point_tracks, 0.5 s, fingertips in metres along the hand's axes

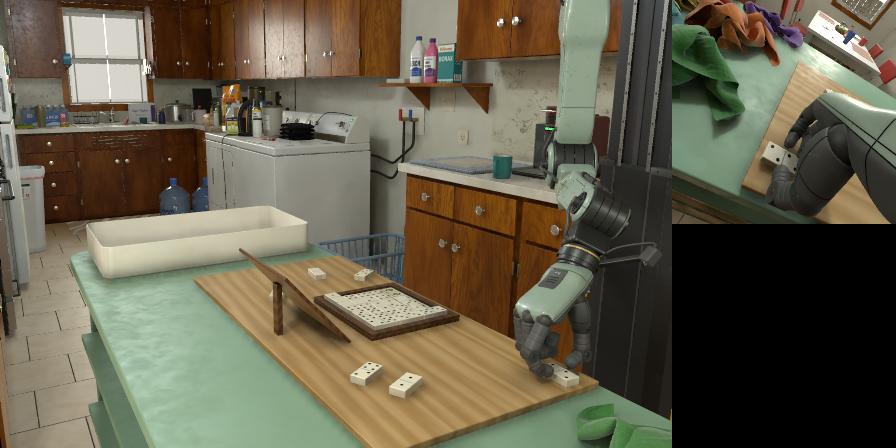R 337 226 924, 8 99 10, -90 11 -42, 16, tips 22 32 129, 23 81 131, 8 52 89, -13 48 79. Camera 446, 0 -98 -22
0: (553.9, 294.6, 0.912)
1: (565.8, 369.6, 0.932)
2: (548.3, 374.7, 0.917)
3 thumb: (0.022, 0.032, 0.129)
4 index: (0.023, 0.081, 0.131)
5 middle: (0.008, 0.052, 0.089)
6 ring: (-0.013, 0.048, 0.079)

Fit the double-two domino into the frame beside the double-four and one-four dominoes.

0: (553.3, 294.5, 0.913)
1: (563.6, 370.1, 0.931)
2: (549.7, 374.1, 0.919)
3 thumb: (0.022, 0.037, 0.129)
4 index: (0.024, 0.075, 0.131)
5 middle: (0.007, 0.053, 0.089)
